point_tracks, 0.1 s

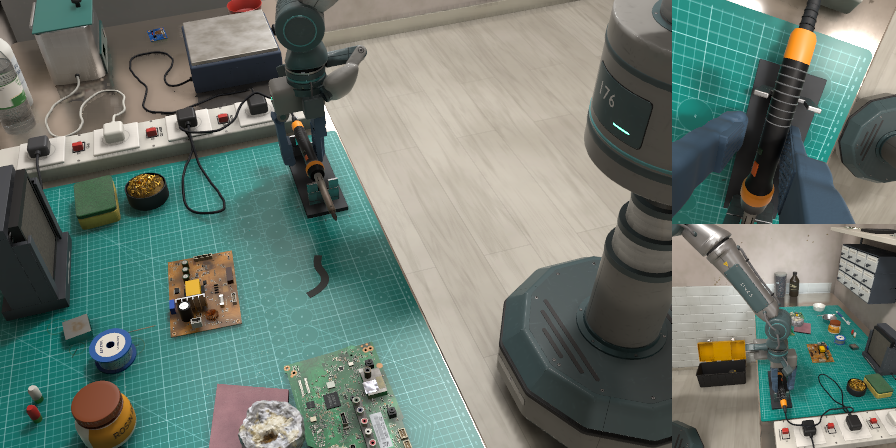R -37 -124 1187, 7 73 68, 96 -22 15, 36. Camera 751, -6 -73 -68
0: (307.0, 92.3, 1.106)
1: (297.9, 155.1, 1.183)
2: (329.1, 148.3, 1.192)

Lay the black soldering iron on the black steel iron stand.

0: (307.3, 89.2, 1.103)
1: (298.2, 152.4, 1.180)
2: (329.4, 145.7, 1.188)
